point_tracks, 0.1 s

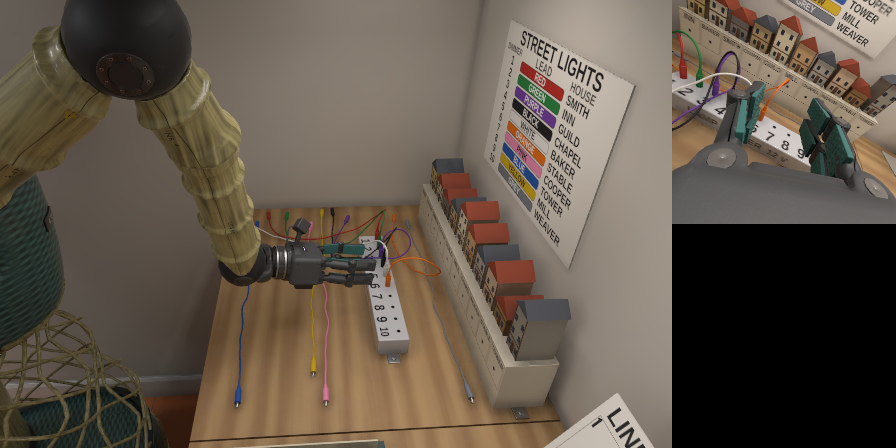R 48 78 949, 95 4 31, 27 40 -88, 56. Base. Camera 718, 1 -83 -55
0: (300.1, 261.8, 0.912)
1: (353.3, 253.9, 0.982)
2: (365.5, 272.1, 0.916)
base: (0.000, 0.000, 0.000)

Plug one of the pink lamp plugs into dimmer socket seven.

0: (299.6, 267.2, 0.863)
1: (344.8, 266.3, 0.959)
2: (366.4, 281.4, 0.887)
